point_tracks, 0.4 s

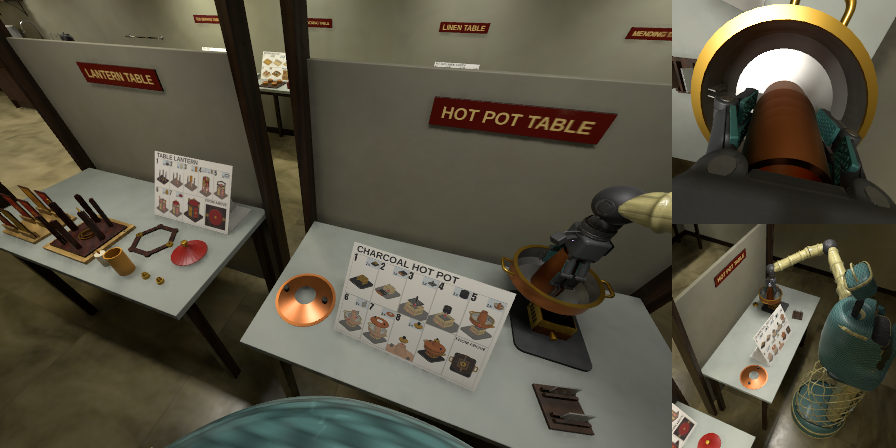R 617 130 720, 0 75 67, 31 -63 71, 74. Base. Camera 811, 0 -74 -67
0: (585.3, 239.6, 0.640)
1: (562.6, 283.5, 0.687)
2: (552.6, 257.8, 0.754)
base: (0.000, 0.000, 0.000)

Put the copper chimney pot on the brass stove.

0: (615.6, 254.5, 0.626)
1: (589.3, 296.4, 0.677)
2: (578.6, 272.4, 0.735)
